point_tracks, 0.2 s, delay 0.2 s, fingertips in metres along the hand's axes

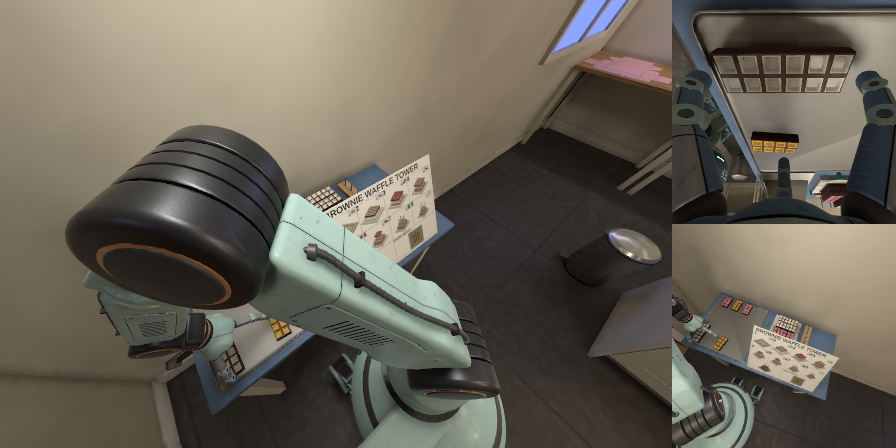R -259 303 592, 15 50 86, -13 -85 51, 142, tips 0 -89 143, 77 45 143, -76 44 143. Base. Camera 700, 0 -60 -80
0: (208.5, 334.1, 0.490)
1: (233.8, 374.0, 0.551)
2: (239.9, 305.6, 0.634)
3 thumb: (0.000, -0.089, 0.143)
4 index: (0.077, 0.045, 0.143)
5 middle: (-0.076, 0.044, 0.143)
base: (0.000, 0.000, 0.000)

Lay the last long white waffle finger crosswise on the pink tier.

0: (211.5, 335.1, 0.502)
1: (235.9, 374.1, 0.563)
2: (241.7, 306.9, 0.646)
4 index: (0.076, 0.044, 0.143)
